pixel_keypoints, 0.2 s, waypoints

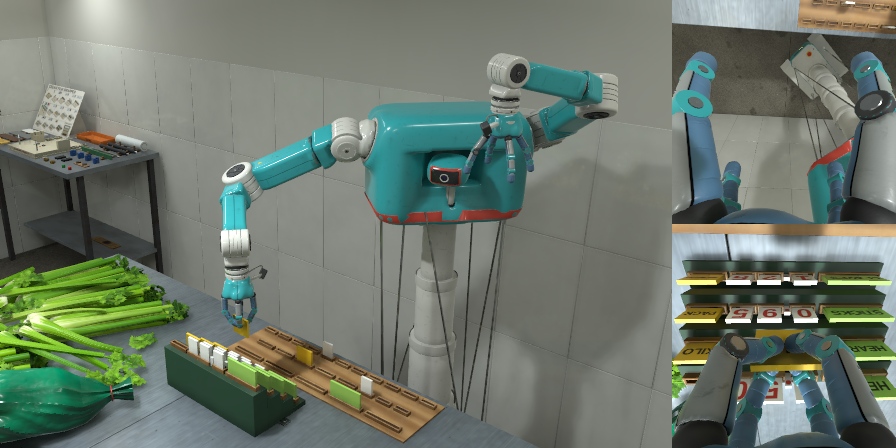R -244 250 1792, 1 95 31, 9 31 -95, 5, tips 0 -10 121, 10 0 122, 0 9 122, -8 0 122. L 362 -124 1564, -1 93 36, -99 4 -13, 126, tips 0 73 123, 73 0 123, 0 -73 123, -73 0 123. Base. Camera 1063, 1 -93 -36

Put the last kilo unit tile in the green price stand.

R362563492366626492366630496t500526479i462500461m500462461r537500463 L666336500 B500500500
